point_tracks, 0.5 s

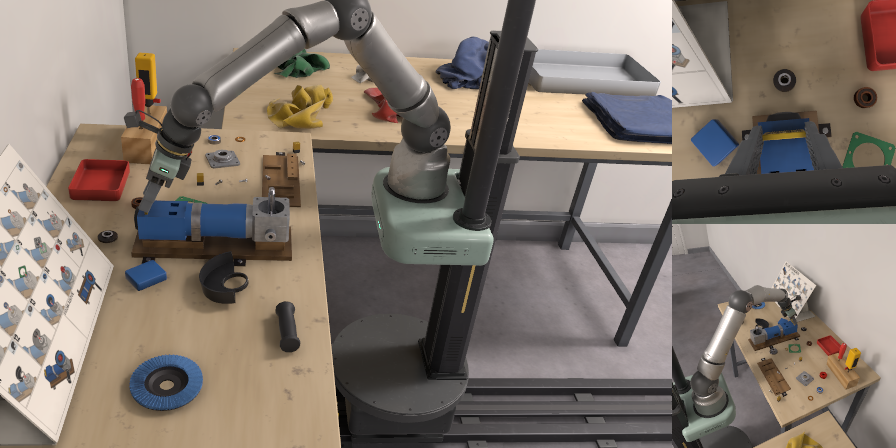R -373 -52 1363, -49 74 46, -7 -56 83, 45. Camera 847, 8 -83 -55
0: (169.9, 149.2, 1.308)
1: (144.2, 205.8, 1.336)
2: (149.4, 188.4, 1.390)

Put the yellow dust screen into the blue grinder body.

0: (169.8, 153.4, 1.313)
1: (144.2, 208.8, 1.343)
2: (148.9, 192.9, 1.392)
